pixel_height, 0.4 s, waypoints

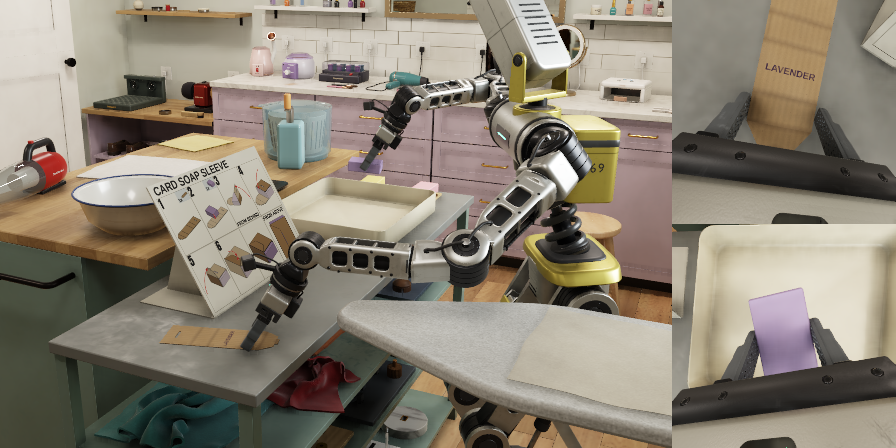R 85 528 2121, -52 85 9, 17 0 99, 59. L -159 687 1386, -52 85 7, 14 0 99, 79. Base. Camera 702, 0 32 95, 100 0 0

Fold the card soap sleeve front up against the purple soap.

R365161175500500500490 L260326014501468492496 B500500500
